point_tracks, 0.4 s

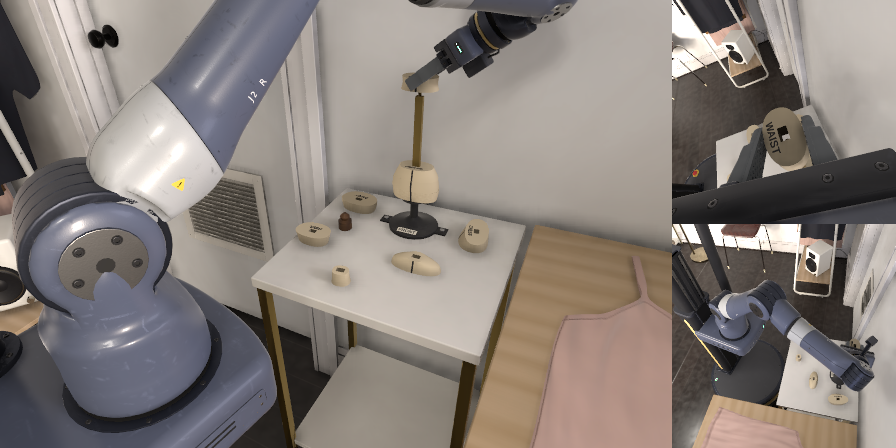R 144 -248 763, -62 30 73, 58 -46 67, 41. Base. Camera 507, -5 -84 -54
0: (479.8, 34.3, 0.675)
1: (411.5, 81.4, 0.742)
2: (427.6, 72.6, 0.783)
base: (0.000, 0.000, 0.000)

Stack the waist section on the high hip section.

0: (476.8, 62.4, 0.696)
1: (411.4, 105.5, 0.765)
2: (426.1, 96.1, 0.804)
